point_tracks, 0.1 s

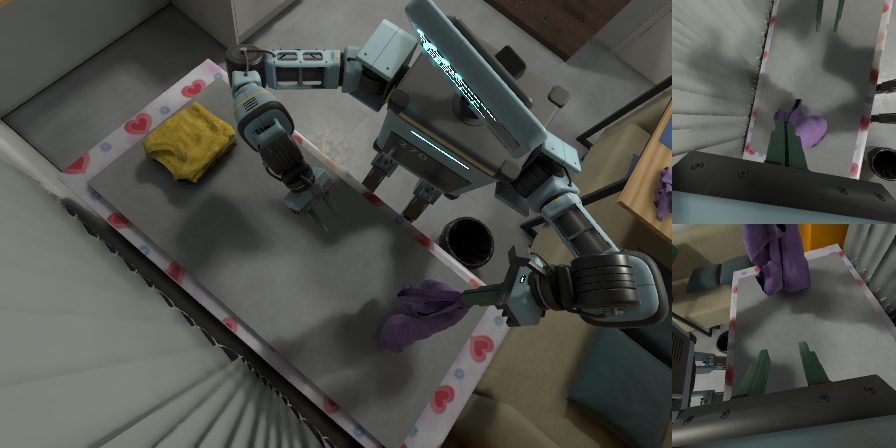R -18 -12 890, 46 66 60, -62 72 -32, 40. L 245 134 660, -62 26 74, 54 -55 64, 2. Base. Camera 1086, 16 -29 -95
0: (302.6, 183.0, 0.818)
1: (335.2, 209.6, 0.900)
2: (319.8, 227.2, 0.880)
10: (537.5, 288.5, 0.571)
11: (471.3, 292.4, 0.667)
12: (467.7, 300.6, 0.653)
base: (0.000, 0.000, 0.000)

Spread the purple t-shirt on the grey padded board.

0: (300.5, 180.8, 0.822)
1: (335.1, 208.1, 0.898)
2: (319.7, 225.7, 0.878)
10: (555.2, 277.4, 0.538)
11: (479.1, 283.3, 0.627)
12: (476.4, 290.7, 0.613)
